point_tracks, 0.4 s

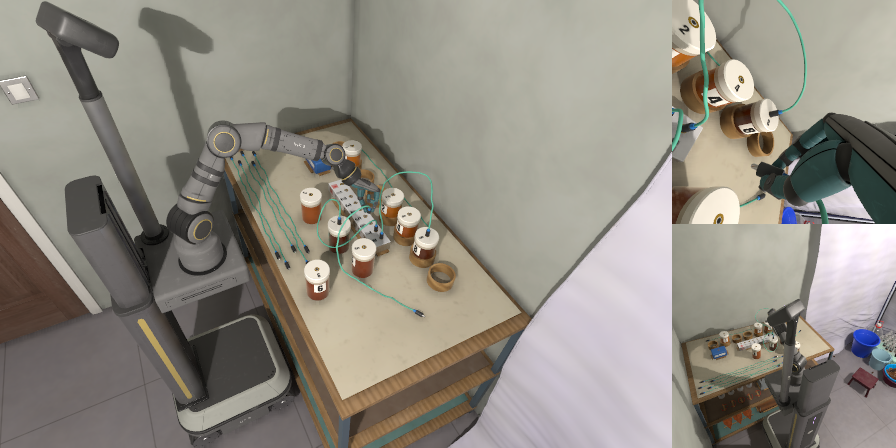R 107 -47 1343, 6 91 41, 100 -7 1, 3, tips 16 28 105, 13 49 106, 6 38 52. Base. Camera 1187, 0 -68 -73
0: (367.4, 171.9, 1.294)
1: (365.0, 208.5, 1.343)
2: (372.2, 207.9, 1.344)
3: (0.016, 0.028, 0.105)
4: (0.013, 0.049, 0.106)
5: (0.006, 0.038, 0.052)
base: (0.000, 0.000, 0.000)

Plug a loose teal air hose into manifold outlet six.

0: (364.6, 153.3, 1.353)
1: (368.0, 190.6, 1.375)
2: (373.8, 189.4, 1.379)
3: (0.016, 0.041, 0.101)
4: (0.016, 0.035, 0.101)
5: (0.006, 0.038, 0.053)
